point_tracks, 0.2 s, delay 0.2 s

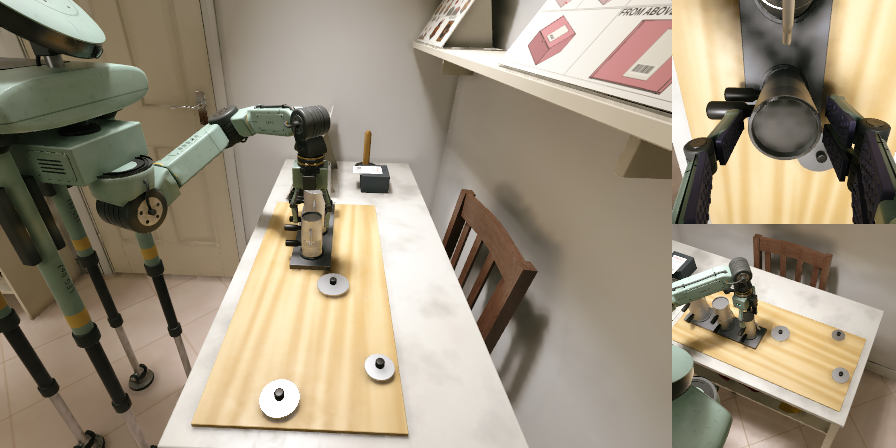R -65 -18 881, -3 86 52, 100 3 0, 68. Base. Camera 584, 3 -86 -52
0: (309.9, 173.5, 0.819)
1: (293.5, 215.6, 0.881)
2: (327.2, 216.7, 0.881)
base: (0.000, 0.000, 0.000)

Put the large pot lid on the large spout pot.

0: (310.8, 164.1, 0.802)
1: (298.7, 207.9, 0.864)
2: (323.7, 208.7, 0.864)
